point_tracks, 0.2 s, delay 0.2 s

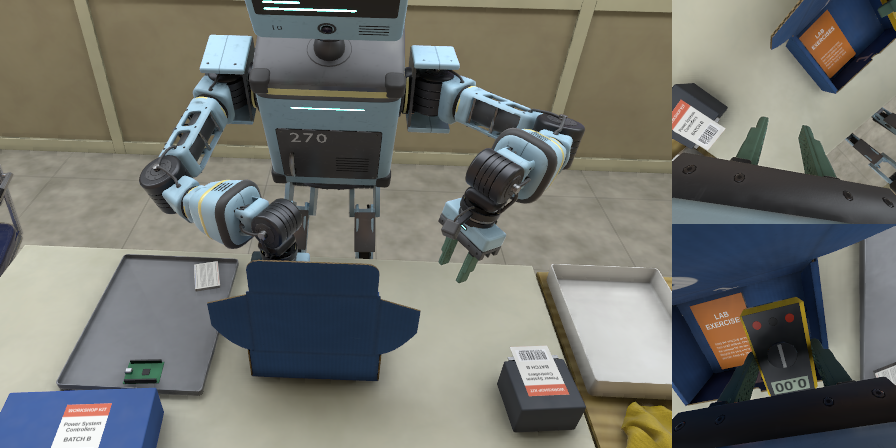R -108 162 1107, -1 79 62, -100 -3 3, 63. L 220 80 1012, -18 76 62, -52 -61 60, 40. Base. Camera 934, 1 -79 -62
0: (278.7, 258.6, 1.033)
1: (302.5, 303.4, 1.106)
2: (261.8, 301.8, 1.108)
10: (475.0, 216.6, 0.937)
11: (442.6, 255.7, 1.030)
12: (463.5, 276.9, 0.994)
base: (0.000, 0.000, 0.000)

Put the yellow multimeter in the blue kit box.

0: (280.8, 282.0, 1.052)
1: (301.7, 324.4, 1.125)
2: (266.4, 323.0, 1.127)
10: (475.4, 216.7, 0.938)
11: (443.0, 255.8, 1.030)
12: (463.8, 277.0, 0.994)
